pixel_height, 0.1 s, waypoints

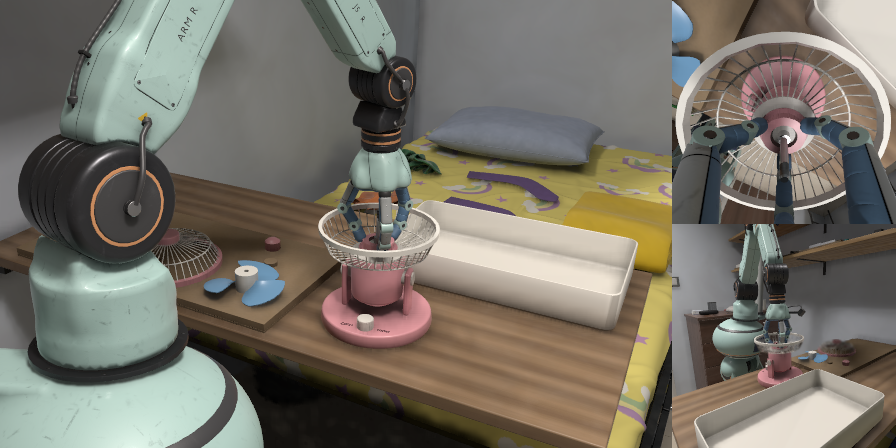R 69 477 1018, 1 100 1, 93 0 -38, 42, tips 0 -29 145, 25 15 146, -25 15 146. Base. Camera 628, 0 41 91, 100 0 0

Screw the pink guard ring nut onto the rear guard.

R377237149500530500485t500515494i479488491m521488490 B500500500
